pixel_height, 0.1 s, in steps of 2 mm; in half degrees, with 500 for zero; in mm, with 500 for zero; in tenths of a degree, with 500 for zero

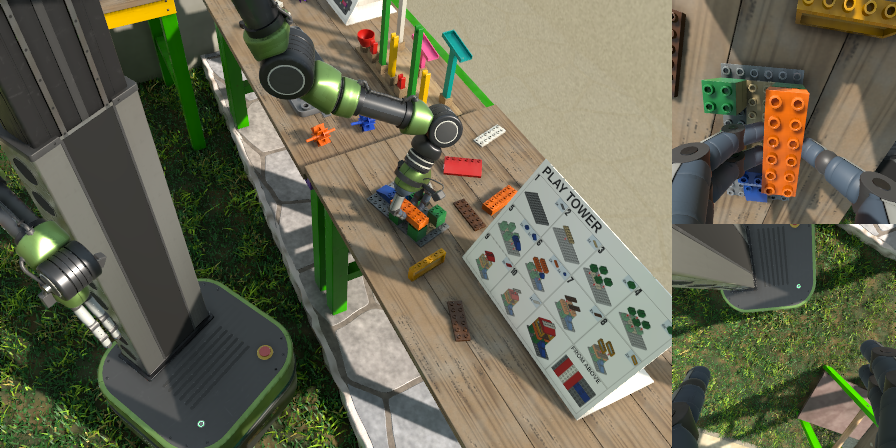R -485 1059 605, 0 100 0, 80 0 -60, 126, tips 0 -75 146, 12 74 147, -12 74 147. L 169 1112 917, 3 100 3, -78 4 -63, 25, tips 0 20 144, 12 -22 146, -12 -22 146. Base. Camera 1942, 0 79 62, 100 0 0

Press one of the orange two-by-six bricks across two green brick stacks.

R084316442500500500500i500500500m500500500 L408210414500500500485t500474488i500524491m500524490 B500500500
